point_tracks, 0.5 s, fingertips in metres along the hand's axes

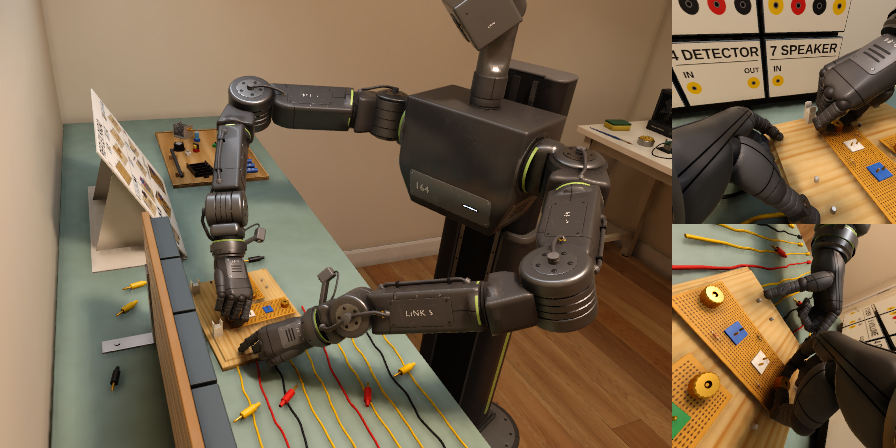R -191 175 1015, -29 89 35, 51 46 -73, 3, tips 12 28 90, 15 51 92, 6 36 57, -8 34 51, -18 33 46. L -122 205 965, -37 37 85, 88 -16 45, 57, tips 13 11 103, 13 -82 106, 5 -36 62, -9 -33 56, -18 -33 51. Base. Camera 679, 8 -87 -48
0: (245.7, 262.1, 0.972)
1: (227.9, 315.2, 1.023)
2: (232.6, 322.5, 1.006)
3 thumb: (0.012, 0.028, 0.090)
4 index: (0.015, 0.051, 0.092)
5 middle: (0.006, 0.036, 0.057)
6 ring: (-0.008, 0.034, 0.051)
7 little: (-0.018, 0.033, 0.046)
10: (285.3, 326.1, 0.863)
11: (285.3, 335.4, 0.982)
12: (243.7, 346.8, 0.947)
13 thumb: (0.013, 0.011, 0.103)
14 index: (0.013, -0.082, 0.106)
15 middle: (0.005, -0.036, 0.062)
16 ring: (-0.009, -0.033, 0.056)
17 little: (-0.018, -0.033, 0.051)
base: (0.000, 0.000, 0.000)

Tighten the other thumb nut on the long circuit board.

0: (246.1, 268.5, 0.959)
1: (231.5, 315.8, 1.026)
2: (228.6, 322.6, 1.008)
3 thumb: (0.019, 0.054, 0.070)
4 index: (0.022, 0.024, 0.070)
5 middle: (0.006, 0.037, 0.053)
6 ring: (-0.008, 0.035, 0.048)
7 little: (-0.018, 0.035, 0.043)
10: (284.8, 328.2, 0.864)
11: (285.3, 337.0, 0.984)
12: (244.2, 348.9, 0.949)
13 thumb: (0.013, 0.010, 0.103)
14 index: (0.011, -0.081, 0.105)
15 middle: (0.005, -0.036, 0.063)
16 ring: (-0.008, -0.033, 0.056)
17 little: (-0.018, -0.033, 0.050)
